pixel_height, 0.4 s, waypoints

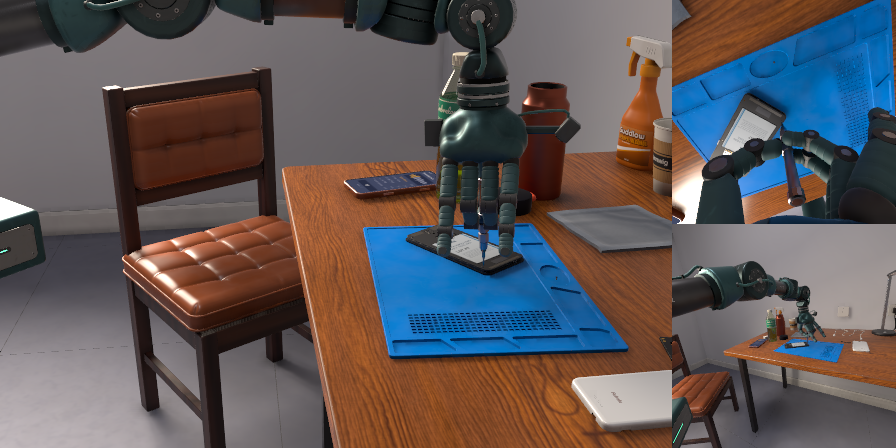R 177 339 846, 5 99 -9, -30 -7 -95, 0, tips 0 -11 128, 35 95 135, 12 6 130, -12 6 130, -35 88 140. Camera 404, 0 37 93, 100 1 0

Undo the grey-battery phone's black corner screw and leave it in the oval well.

R483227063500501500501t500504498i500499500m500497499r500497499l500504497
